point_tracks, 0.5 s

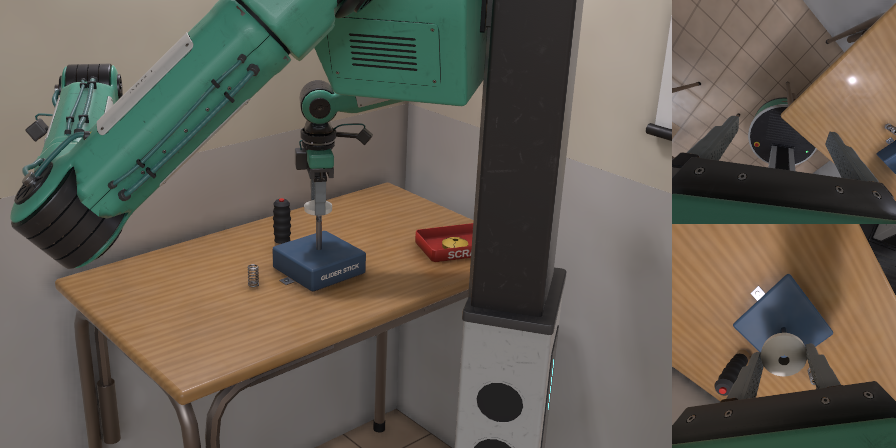R -36 -42 1854, -1 91 41, 14 41 -90, 54. L -351 -3 1414, -1 91 41, 31 -38 87, 110. Base. Camera 869, 1 -91 -41
0: (317.4, 145.0, 1.805)
1: (314.8, 195.0, 1.887)
2: (319.4, 209.2, 1.820)
10: (96.4, 146.2, 1.365)
11: (125.9, 205.3, 1.470)
12: (80.6, 237.9, 1.357)
base: (0.000, 0.000, 0.000)

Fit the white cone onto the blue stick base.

0: (318.2, 153.2, 1.812)
1: (315.7, 202.9, 1.893)
2: (320.2, 216.8, 1.829)
10: (96.2, 146.3, 1.365)
11: (125.8, 205.3, 1.470)
12: (80.5, 238.1, 1.357)
